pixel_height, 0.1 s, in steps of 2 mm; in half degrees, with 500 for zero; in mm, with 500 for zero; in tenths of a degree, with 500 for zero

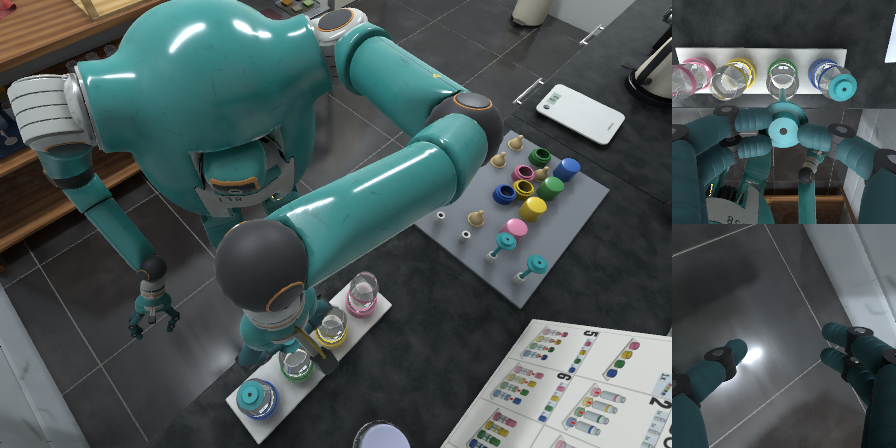R -505 1071 264, -20 86 -47, -91 -34 -25, 61, tips 0 -39 145, 12 39 146, -12 39 146. L -51 489 112, 0 100 -1, -74 -1 -67, 18, tips 0 18 129, 12 -17 131, -12 -16 131. Base. Camera 1536, 3 86 51, 100 -3 0

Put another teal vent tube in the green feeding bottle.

R154329233500500500499t500500500i500500500m500500500 L287337520500500500485t500496498i500504499m500504499 B500500500
